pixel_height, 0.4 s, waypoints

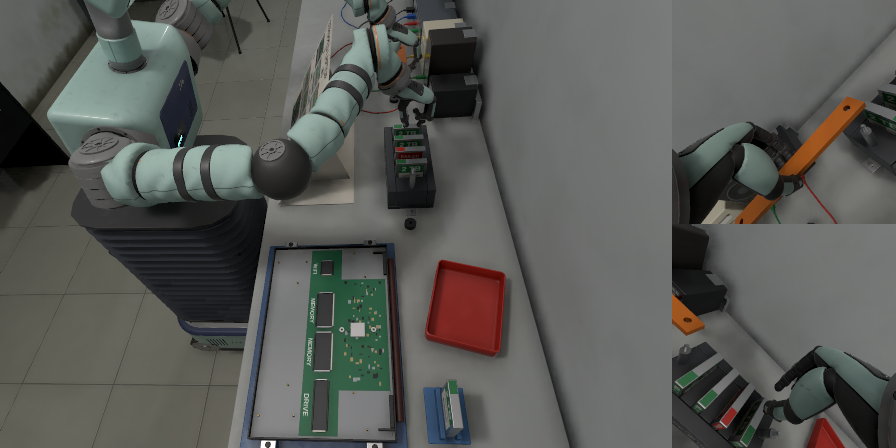R 117 567 660, -4 100 2, 100 4 -4, 9, tips 13 21 105, 13 49 106, 5 36 62. L 118 587 895, 0 100 -1, -100 0 2, 17, tips 12 -23 104, 19 -54 105, 5 -53 106. Base. Camera 743, -8 81 58, 100 9 0

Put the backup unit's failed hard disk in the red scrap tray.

R414122176500500500491t500508500i501495500m500500500 L403066156500500500485t501487496i499505499m499506498 B500500500
